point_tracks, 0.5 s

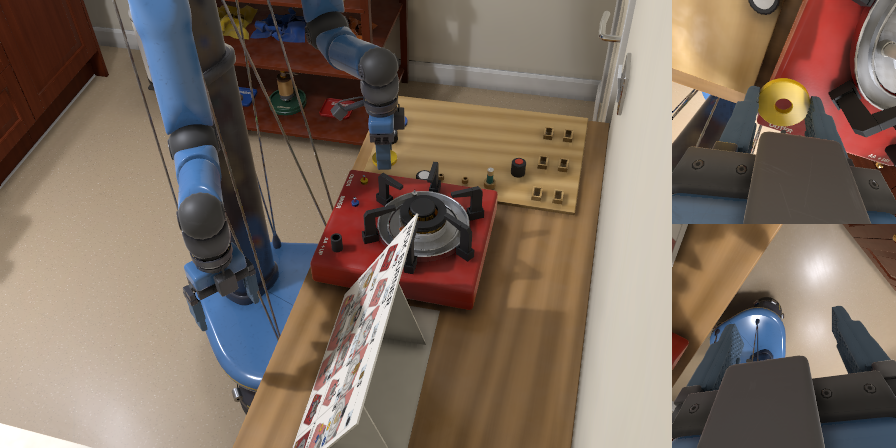R -195 150 1434, 9 73 68, -83 43 -35, 94. L 104 -147 1715, 10 71 70, -7 71 -70, 49. Base. Camera 1259, -8 -70 -71
0: (213.0, 260.0, 1.353)
1: (253.7, 292.4, 1.454)
2: (197.5, 322.0, 1.414)
10: (380.5, 108.7, 1.631)
11: (383.1, 164.6, 1.691)
12: (384.0, 143.7, 1.739)
base: (0.000, 0.000, 0.000)

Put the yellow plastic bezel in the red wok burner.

0: (213.0, 260.2, 1.353)
1: (253.8, 292.5, 1.454)
2: (197.5, 322.1, 1.414)
10: (358.8, 124.5, 1.640)
11: (358.7, 177.6, 1.705)
12: (365.8, 159.6, 1.744)
